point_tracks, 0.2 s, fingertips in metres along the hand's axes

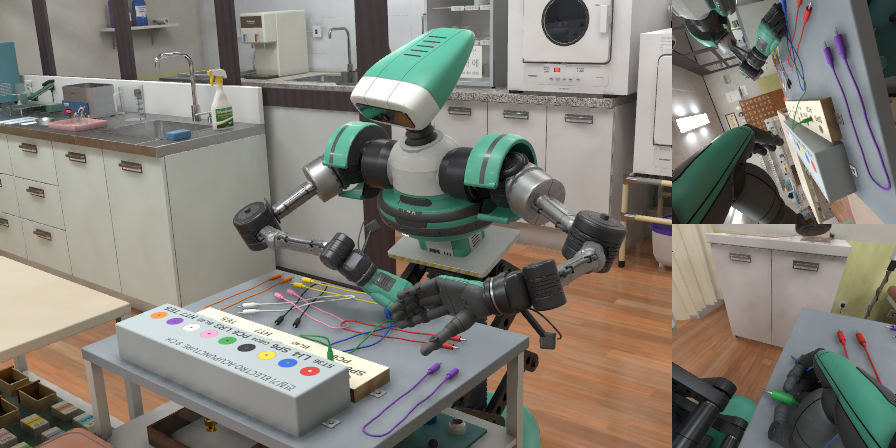R 167 194 1720, 40 68 62, 75 14 -64, 8, tips 18 31 106, 18 63 108, 7 44 74, -10 40 66, -21 39 60. L 126 176 1257, -85 52 -8, 24 26 -93, 96, tips 15 12 123, 21 -106 124, 4 -106 125, -13 -107 122, -28 -104 102. Base. Camera 676, -5 -96 -28
0: (391.7, 276.7, 1.646)
1: (406.0, 310.1, 1.729)
2: (416.4, 312.8, 1.711)
3 thumb: (0.018, 0.031, 0.106)
4 index: (0.018, 0.063, 0.108)
5 middle: (0.007, 0.044, 0.074)
6 ring: (-0.010, 0.040, 0.066)
7 little: (-0.021, 0.039, 0.060)
10: (476.6, 293.9, 1.266)
11: (426.4, 348.0, 1.203)
12: (402.0, 319.5, 1.311)
13 thumb: (0.015, 0.012, 0.123)
14 index: (0.021, -0.106, 0.124)
15 middle: (0.004, -0.106, 0.125)
16 ring: (-0.013, -0.107, 0.122)
17 little: (-0.028, -0.104, 0.102)
base: (0.000, 0.000, 0.000)

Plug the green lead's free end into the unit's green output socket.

0: (391.6, 278.2, 1.648)
1: (405.7, 311.3, 1.731)
2: (416.2, 314.1, 1.713)
3 thumb: (0.017, 0.030, 0.107)
4 index: (0.018, 0.064, 0.108)
6 ring: (-0.010, 0.040, 0.067)
10: (476.5, 294.2, 1.266)
11: (426.4, 348.3, 1.203)
12: (401.9, 319.8, 1.311)
